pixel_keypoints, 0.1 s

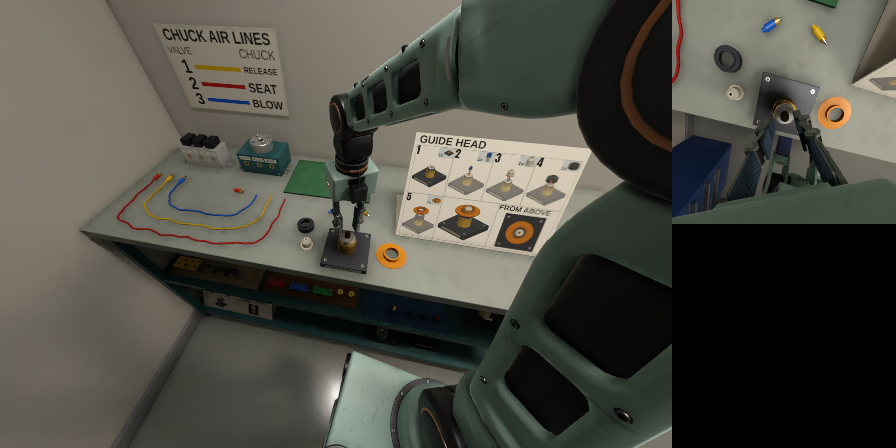R 30 4 581, 0 64 76, 95 -25 21, 34. Base. Camera 567, 0 -65 -76

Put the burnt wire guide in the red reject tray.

R513454520 B500500500
